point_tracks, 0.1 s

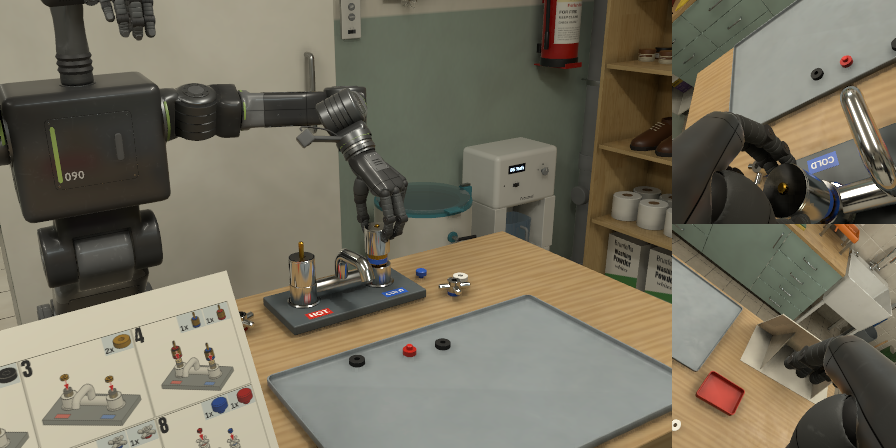R -280 -276 966, 3 94 34, 47 28 -84, 96, tips 15 -12 123, 21 106 124, 4 106 125, -13 107 122, -28 104 102. L 74 11 1227, 3 94 35, -68 -23 70, 37, tips 15 -20 124, 24 -73 125, 6 -72 125, -10 -40 59, -21 -39 54. Camera 1402, -4 -94 -34
0: (122.9, -67.3, 0.925)
1: (126.0, 23.8, 1.014)
2: (144.4, 27.6, 0.917)
3: (0.015, -0.012, 0.123)
4: (0.021, 0.106, 0.124)
5: (0.004, 0.106, 0.125)
6: (-0.013, 0.107, 0.122)
7: (-0.028, 0.104, 0.102)
10: (375.6, 163.8, 1.186)
11: (365.1, 225.3, 1.247)
12: (388.1, 233.0, 1.207)
13: (0.015, -0.020, 0.124)
14: (0.024, -0.073, 0.125)
15: (0.006, -0.072, 0.125)
16: (-0.010, -0.040, 0.059)
17: (-0.021, -0.039, 0.054)

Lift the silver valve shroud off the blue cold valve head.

0: (122.8, -67.3, 0.925)
1: (125.9, 23.8, 1.014)
2: (144.3, 27.5, 0.917)
10: (375.3, 147.1, 1.175)
11: (367.7, 210.9, 1.232)
12: (384.9, 216.2, 1.202)
13: (0.017, -0.042, 0.119)
14: (0.022, -0.061, 0.123)
15: (0.006, -0.062, 0.122)
16: (-0.010, -0.040, 0.058)
17: (-0.021, -0.040, 0.053)
